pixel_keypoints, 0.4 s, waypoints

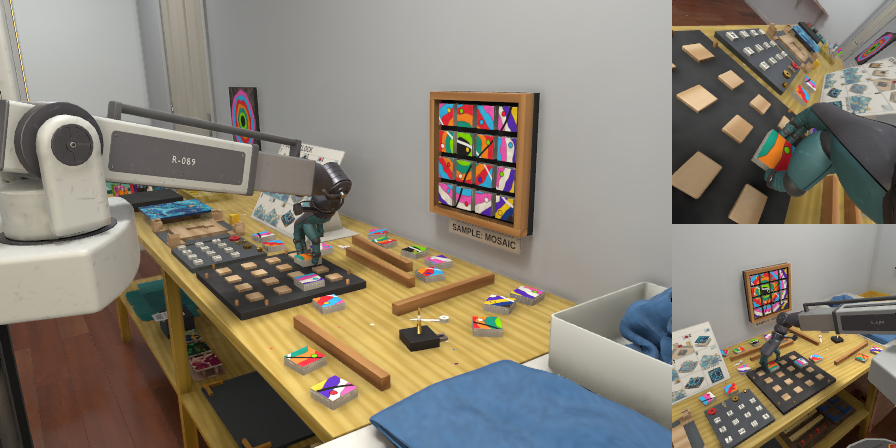R -69 78 1430, 5 96 26, -53 -20 83, 46, tips 16 15 122, 24 76 123, 7 75 123, -8 29 64, -17 31 56. Base. Camera 1289, -4 -96 -26

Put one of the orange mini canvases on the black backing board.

R470475499479550497465539502t500499500i500502500m500502500r500500499l500500501 B501500500
